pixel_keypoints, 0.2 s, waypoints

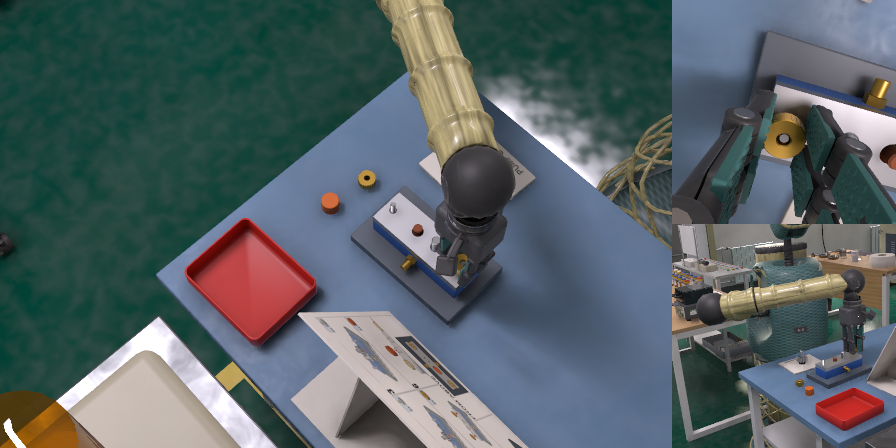R 179 52 1387, 4 44 90, -70 -63 34, 23. Camera 1360, -4 -44 -89

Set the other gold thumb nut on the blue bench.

R632497498635566499615541498
